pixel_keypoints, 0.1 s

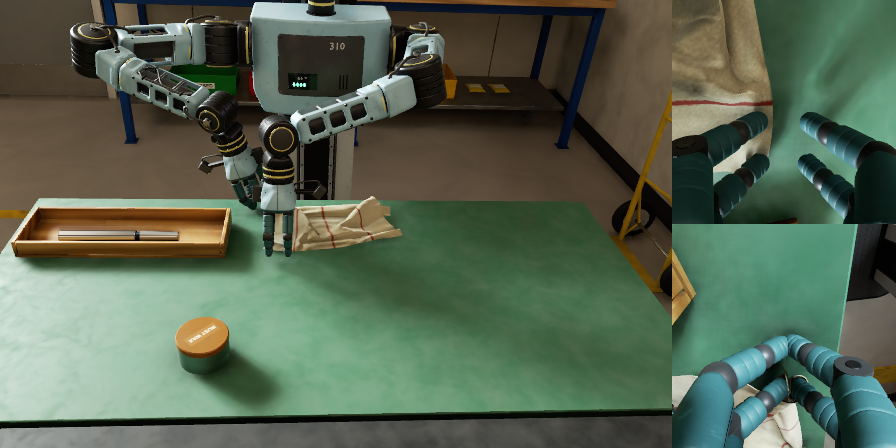R -168 -49 1289, 31 78 54, 6 -58 81, 0, tips 18 -2 131, 19 6 133, -19 11 131, -19 -3 131. L -113 42 1164, -3 93 36, 5 36 -93, 22, tips 18 19 131, 19 -20 131, -19 -19 131, -19 19 131. Base. Camera 706, 4 -83 -56

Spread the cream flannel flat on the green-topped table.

R402397501422471499424461503t501531476i500453456m500457464r500540462 L440451491440547482441534488t500500500i500500500m500499500r500500500 B500500500
